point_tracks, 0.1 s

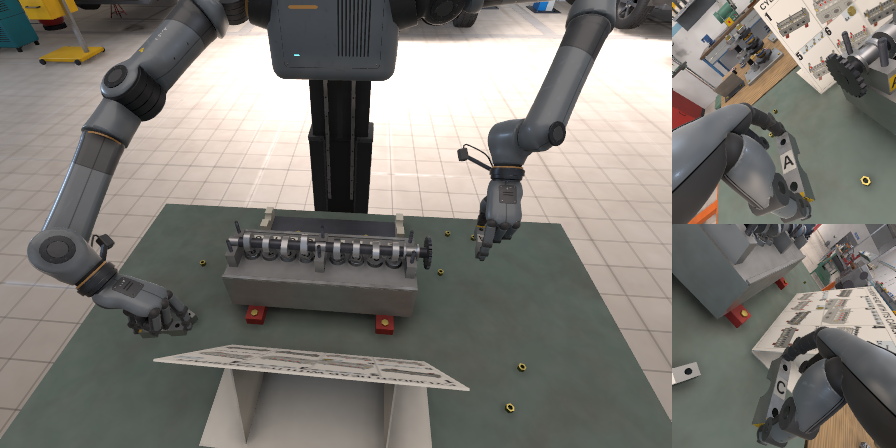R -339 201 650, 2 85 52, 100 1 -6, 53, tips 16 0 124, 28 93 125, 6 45 64, -14 43 56. L 332 34 751, 2 72 70, 13 -69 71, 53, tips 17 0 124, 28 -94 125, 6 -45 63, -14 -42 57. Base. Camera 704, -2 -72 -69
0: (140.0, 279.4, 0.588)
1: (142.1, 326.3, 0.653)
2: (178.4, 327.4, 0.648)
3: (0.016, 0.000, 0.124)
4: (0.028, 0.093, 0.125)
5: (0.006, 0.045, 0.064)
6: (-0.014, 0.043, 0.056)
10: (501.1, 196.7, 0.667)
11: (480.7, 226.8, 0.777)
12: (486.6, 250.3, 0.725)
13: (0.017, 0.000, 0.124)
14: (0.028, -0.094, 0.125)
15: (0.006, -0.045, 0.063)
16: (-0.014, -0.042, 0.057)
base: (0.000, 0.000, 0.000)

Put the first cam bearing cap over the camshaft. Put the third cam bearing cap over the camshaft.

0: (132.1, 267.2, 0.583)
1: (143.4, 320.0, 0.641)
2: (174.8, 309.6, 0.655)
3: (0.019, 0.025, 0.124)
4: (0.026, 0.068, 0.125)
5: (0.006, 0.044, 0.064)
6: (-0.013, 0.043, 0.057)
10: (482.6, 186.2, 0.633)
11: (463.8, 221.5, 0.737)
12: (469.1, 240.7, 0.696)
13: (0.020, -0.024, 0.124)
14: (0.026, -0.071, 0.125)
15: (0.006, -0.044, 0.064)
16: (-0.013, -0.042, 0.057)
